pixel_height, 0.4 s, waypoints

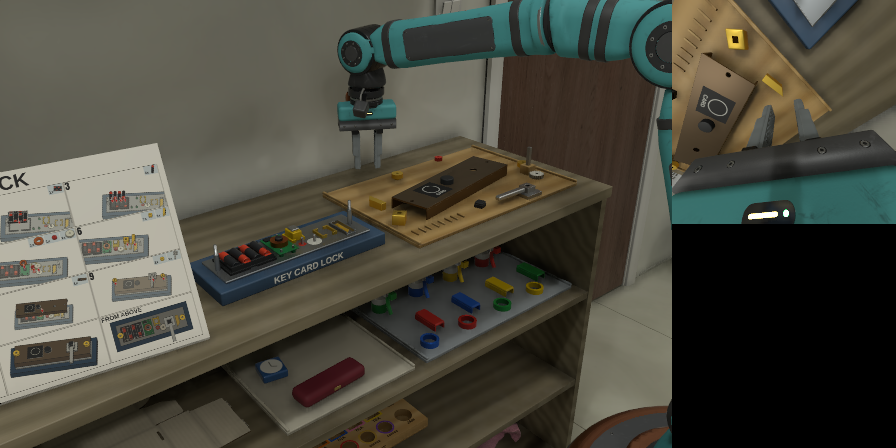R 46 490 1297, 0 100 -1, -100 0 -7, 29. Base. Camera 592, -2 43 90, 100 4 0

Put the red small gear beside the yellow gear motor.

R409138102501538499500 B500500500
